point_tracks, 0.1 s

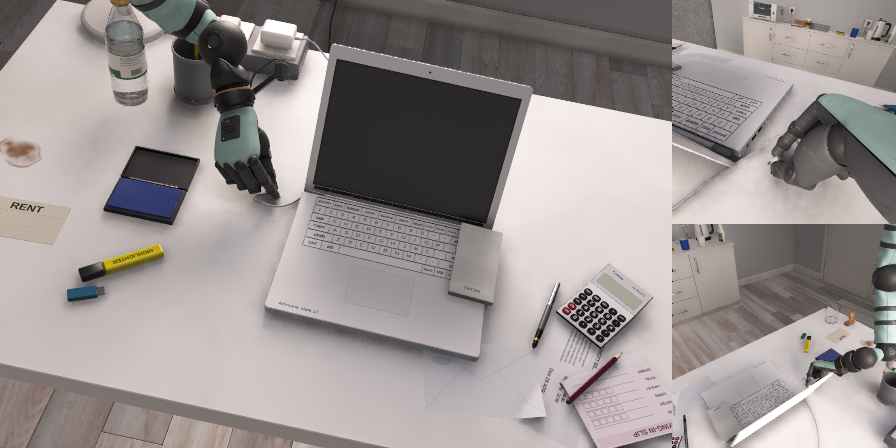R -104 -56 1220, 35 73 58, -13 65 -75, 0, tips 14 36 124, 21 54 126, 5 44 69, -12 41 61, -27 39 56. Base. Camera 1628, 11 -66 -74
0: (237.9, 127.8, 1.150)
1: (271.1, 184.4, 1.227)
2: (268.7, 192.1, 1.212)
3: (0.014, 0.036, 0.124)
4: (0.021, 0.054, 0.126)
5: (0.005, 0.044, 0.069)
6: (-0.012, 0.041, 0.061)
7: (-0.027, 0.039, 0.056)
base: (0.000, 0.000, 0.000)

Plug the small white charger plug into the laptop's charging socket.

0: (237.9, 128.1, 1.150)
1: (271.2, 184.6, 1.227)
2: (268.7, 192.4, 1.212)
3: (0.014, 0.035, 0.124)
4: (0.021, 0.055, 0.126)
5: (0.005, 0.043, 0.068)
6: (-0.012, 0.041, 0.060)
base: (0.000, 0.000, 0.001)
